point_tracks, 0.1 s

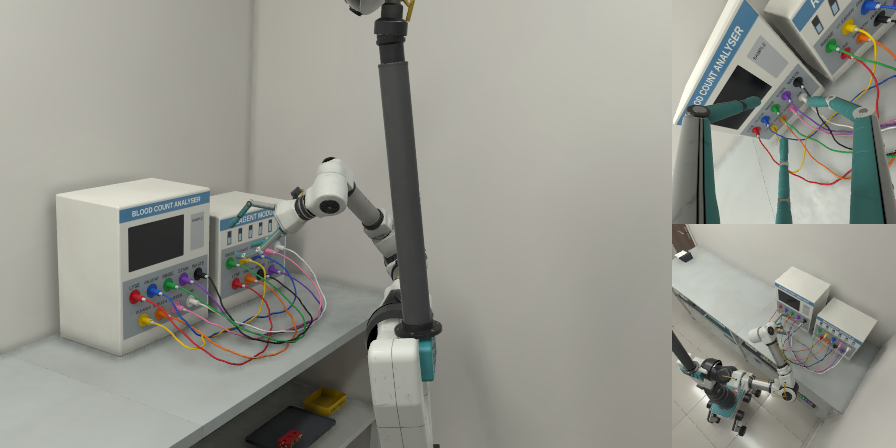R -237 43 1836, -77 38 51, 49 86 10, 80, tips 0 -47 200, 40 23 200, -40 23 199. Base. Camera 1660, 6 -97 -23
0: (275.9, 222.0, 1.775)
1: (231.3, 222.9, 1.831)
2: (251.3, 256.9, 1.842)
3: (0.000, -0.047, 0.200)
4: (0.040, 0.023, 0.200)
5: (-0.040, 0.023, 0.199)
base: (0.000, 0.000, 0.000)

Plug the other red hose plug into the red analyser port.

0: (302.6, 216.4, 1.811)
1: (257.4, 217.3, 1.864)
2: (277.9, 250.0, 1.881)
3: (0.000, -0.047, 0.199)
4: (0.041, 0.024, 0.199)
